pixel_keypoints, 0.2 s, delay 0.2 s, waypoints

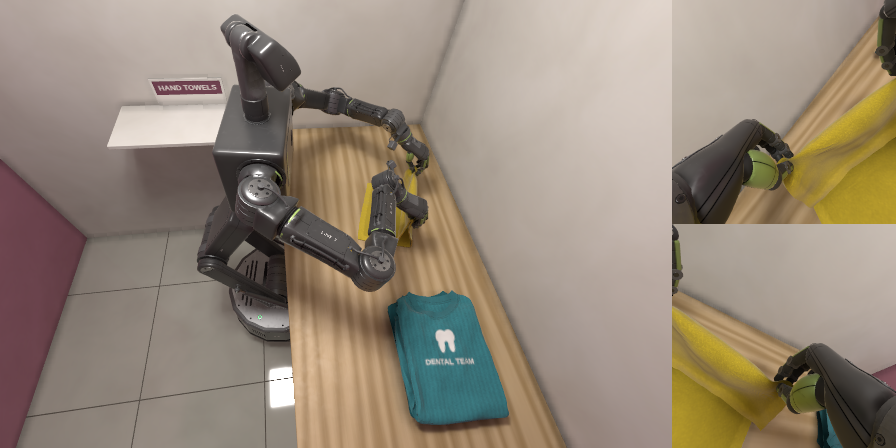R 263 -21 1086, 7 55 83, 99 6 -12, 0, tips 15 47 121, 24 59 126, 4 59 126, -13 52 122, -28 53 109. L 305 -206 1216, 5 62 78, -95 -20 22, 0, tips 16 -43 123, 22 -58 126, 5 -56 126, -13 -50 121, -27 -51 110. Base. Camera 1020, 7 -56 -82

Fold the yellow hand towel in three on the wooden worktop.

R573462518566493516571493517t506532480i496476489m501485493r500501500l500501500 L576387516570423515575424515t505463478i497526488m500513494r500500500l500500500 B499500500
